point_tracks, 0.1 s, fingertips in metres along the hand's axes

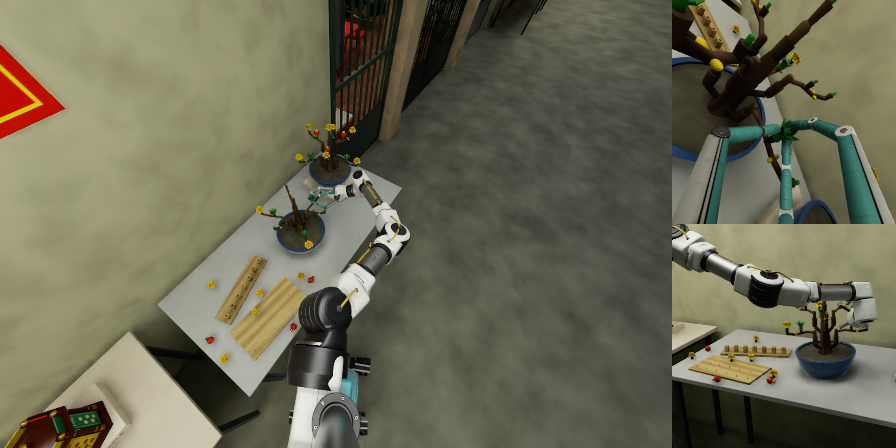R -123 -130 1269, -90 14 41, -8 -98 16, 18, tips 0 -13 197, 17 8 199, -10 10 198. Base. Head -83 58. Camera 1255, 0 -53 -85
0: (332.0, 193.7, 1.219)
1: (311.6, 201.6, 1.265)
2: (311.1, 194.6, 1.272)
3 thumb: (0.000, -0.013, 0.197)
4 index: (0.017, 0.008, 0.199)
5 middle: (-0.010, 0.010, 0.198)
base: (0.000, 0.000, 0.000)
head: (-1.455, 1.008)

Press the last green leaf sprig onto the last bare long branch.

0: (332.0, 193.2, 1.213)
1: (311.4, 199.7, 1.261)
2: (311.1, 195.4, 1.265)
3 thumb: (0.000, 0.006, 0.190)
4 index: (-0.012, -0.007, 0.187)
5 middle: (0.013, -0.007, 0.186)
head: (-1.454, 1.008)
